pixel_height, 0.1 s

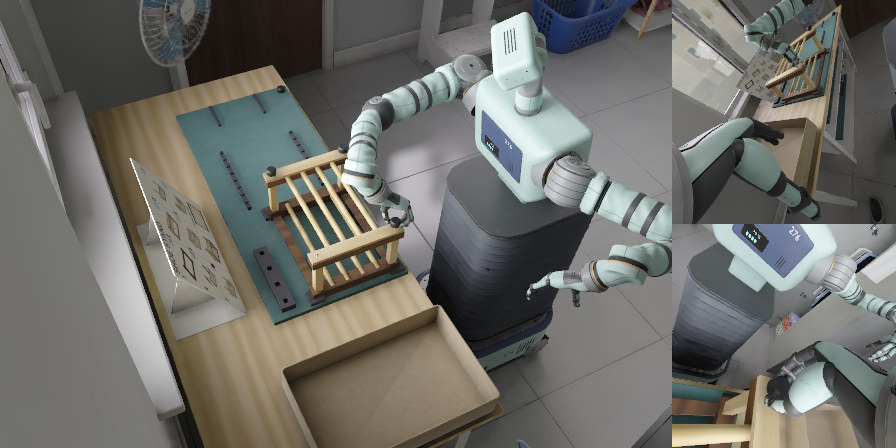R 171 1282 1091, 2 100 -1, 100 -2 -8, 20, tips 13 22 104, 18 55 105, 4 55 105. L 499 1208 810, 0 100 0, 97 0 -26, 81, tips 13 10 103, 18 -89 104, 3 -90 105. Base. Camera 1489, 1 76 64, 100 -1 0

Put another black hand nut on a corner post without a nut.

R395221206500500500485t501514496i499492497m499494498 L553297281 B500500500
